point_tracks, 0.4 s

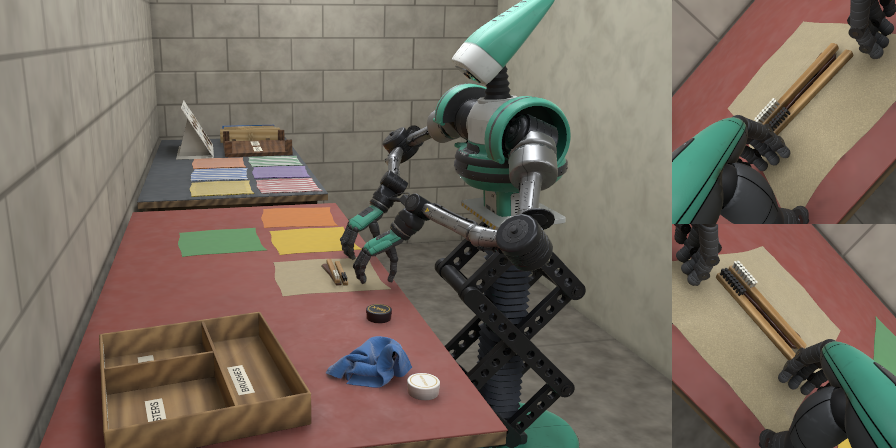R 78 85 1922, 0 96 27, -91 11 -40, 53, tips 15 13 125, 21 80 125, 4 81 126, -13 81 122, -28 83 109. L 107 138 1741, -1 96 27, 100 3 -9, 54, tips 15 -12 124, 21 -81 126, 4 -81 125, -13 -81 122, -27 -83 109. Base. Camera 641, 0 -96 -28
0: (362.5, 212.1, 1.889)
1: (373.2, 250.7, 1.936)
2: (350.6, 253.9, 1.907)
3: (0.015, 0.013, 0.125)
4: (0.021, 0.080, 0.125)
5: (0.004, 0.081, 0.126)
6: (-0.013, 0.081, 0.122)
7: (-0.028, 0.083, 0.109)
10: (377.1, 231.9, 1.709)
11: (390.2, 276.5, 1.738)
12: (361.9, 275.4, 1.745)
13: (0.015, -0.012, 0.124)
14: (0.021, -0.081, 0.126)
15: (0.004, -0.081, 0.125)
16: (-0.013, -0.081, 0.122)
17: (-0.027, -0.083, 0.109)
base: (0.000, 0.000, 0.000)

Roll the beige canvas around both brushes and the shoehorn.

0: (362.9, 214.1, 1.891)
1: (373.2, 252.7, 1.938)
2: (350.6, 255.8, 1.909)
3: (0.014, 0.012, 0.124)
4: (0.021, 0.081, 0.126)
6: (-0.013, 0.082, 0.122)
10: (377.0, 234.1, 1.711)
11: (390.0, 278.6, 1.740)
12: (361.9, 277.5, 1.747)
13: (0.015, -0.013, 0.124)
16: (-0.012, -0.081, 0.122)
17: (-0.028, -0.083, 0.109)
